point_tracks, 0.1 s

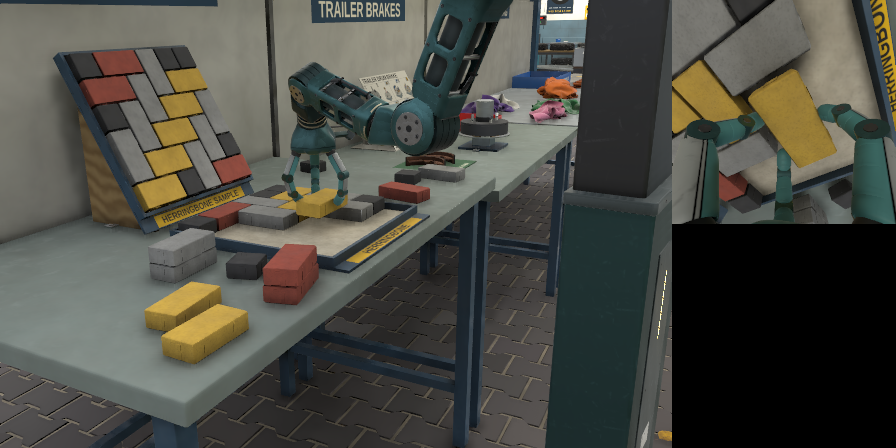R -43 -59 1350, 3 96 29, 1 29 -96, 64, tips 0 -34 150, 45 26 153, -30 17 150. Base. Camera 414, -2 -96 -29
0: (312.1, 136.6, 1.315)
1: (314.6, 189.5, 1.390)
2: (313.9, 199.8, 1.310)
3: (0.000, -0.034, 0.150)
4: (0.045, 0.026, 0.153)
5: (-0.030, 0.017, 0.150)
base: (0.000, 0.000, 0.000)

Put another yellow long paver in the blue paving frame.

0: (311.7, 138.1, 1.317)
1: (314.4, 192.0, 1.384)
2: (313.8, 200.3, 1.318)
3: (0.000, -0.019, 0.145)
4: (0.004, 0.003, 0.138)
5: (-0.006, 0.004, 0.140)
